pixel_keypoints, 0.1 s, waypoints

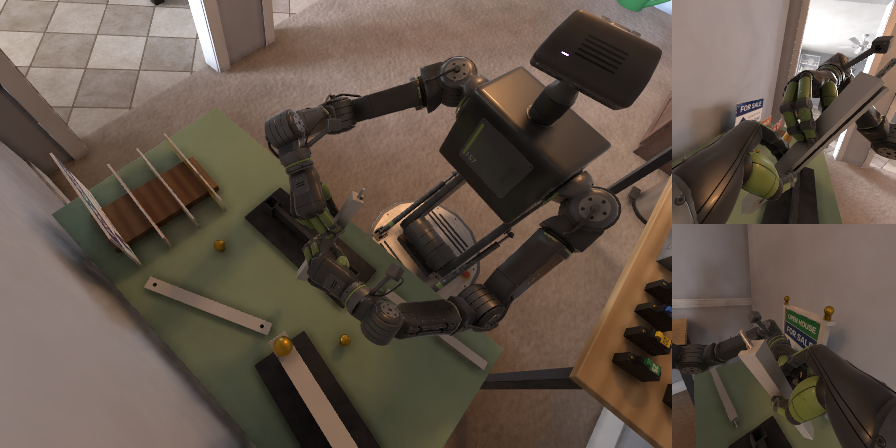R 1 1 742, 50 60 62, -7 74 -66, 18, tips 16 29 124, 24 62 125, 7 63 125, -10 40 63, -21 39 56. L -25 45 785, -12 -51 85, 90 30 31, 18, tips 15 -30 124, 23 -62 125, 7 -62 125, -10 -43 56, -22 -42 51. Base. Camera 961, 10 -43 -90

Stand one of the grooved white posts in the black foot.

R469444499500492493499505506t503528490i498484494m499485494r500500498l501501499 L494579499494531496484527501t500501500i500499500m500499500r500500500l500500501
